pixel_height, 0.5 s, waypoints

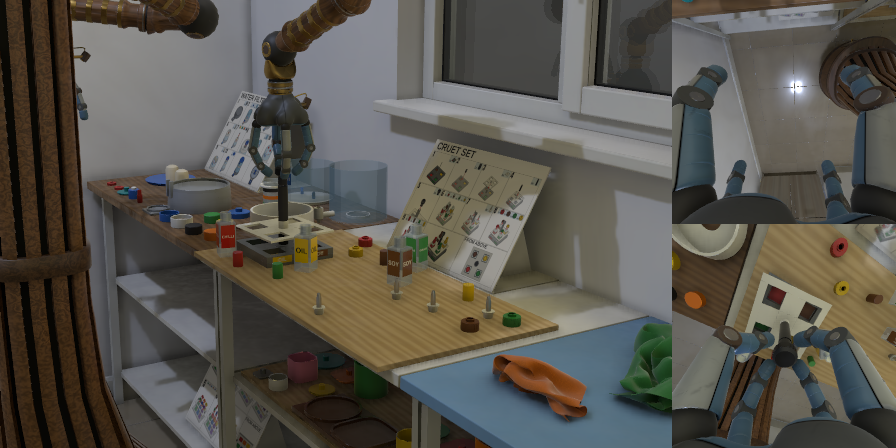R -129 476 2348, 1 100 0, 22 0 -97, 45, tips 0 -32 179, 32 0 179, 0 32 179, -32 -1 179. L -772 389 2687, 0 100 0, 94 0 -33, 195, tips 0 110 179, 110 0 179, 0 -110 179, -110 0 179. Base. Camera 698, 0 25 97, 100 0 0

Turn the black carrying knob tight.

R281168222500500500484t500508498i489500497m500488496r511501497 L047111309 B500500500
